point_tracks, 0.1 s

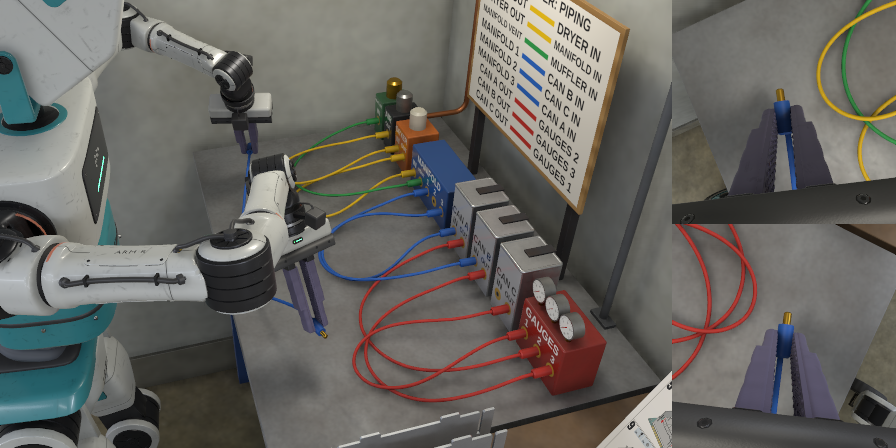R -36 162 1194, 24 92 30, -82 36 -44, 14. L -198 -176 1636, 2 48 88, 100 -1 -1, 14. Base. Camera 1815, 0 -79 -61
0: (294.7, 255.0, 1.157)
1: (322.0, 315.9, 1.201)
2: (304.9, 324.6, 1.186)
10: (241.4, 113.5, 1.531)
11: (256.0, 145.7, 1.636)
12: (240.9, 146.0, 1.636)
base: (0.000, 0.000, 0.000)

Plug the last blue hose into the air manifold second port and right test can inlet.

0: (313.1, 240.9, 1.149)
1: (339.9, 301.1, 1.197)
2: (331.0, 307.4, 1.186)
10: (255.8, 104.3, 1.515)
11: (270.3, 138.4, 1.617)
12: (261.7, 138.0, 1.620)
